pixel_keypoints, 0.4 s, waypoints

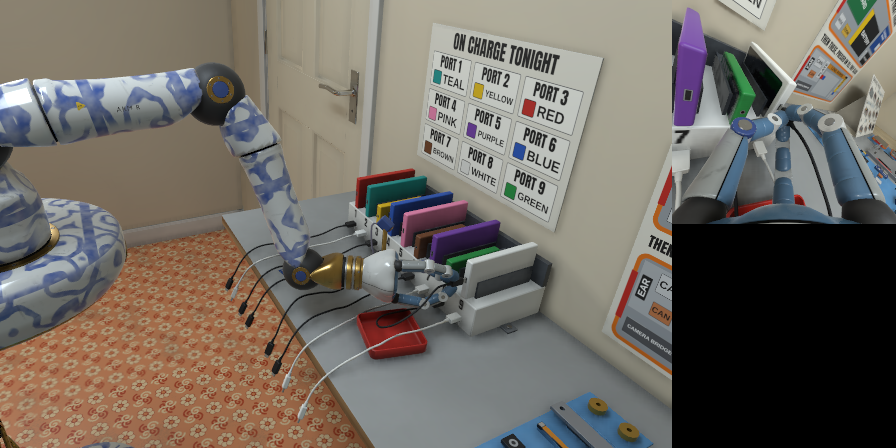R 194 97 859, 100 7 -6, -9 47 -88, 2, tips 0 -2 145, 11 4 147, -12 5 147. Base. Camera 1367, 4 -88 -47

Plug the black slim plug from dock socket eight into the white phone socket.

R543575501612579498613588504t500509494i482492490m517492490
